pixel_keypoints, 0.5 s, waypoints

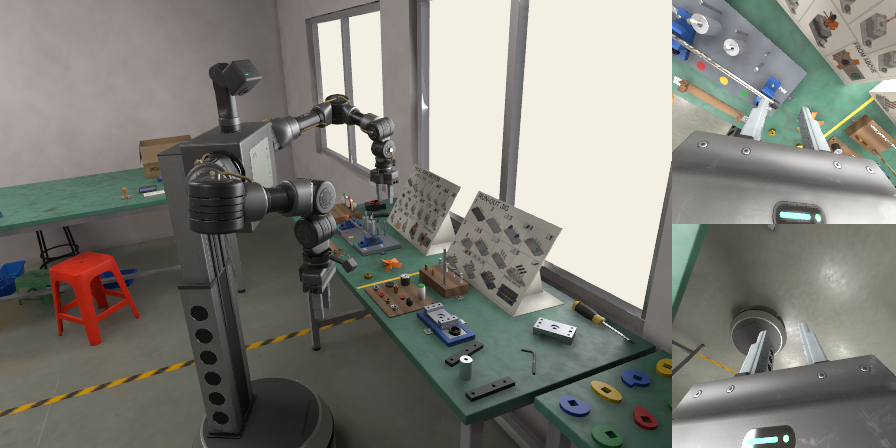R -33 204 1122, 7 93 36, -28 37 -89, 41. L 199 -100 1878, 7 93 36, 71 21 -68, 43. Base. Camera 810, -7 -93 -36

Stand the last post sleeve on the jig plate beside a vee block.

R482558500 L549420492556465492544461492 B500500500
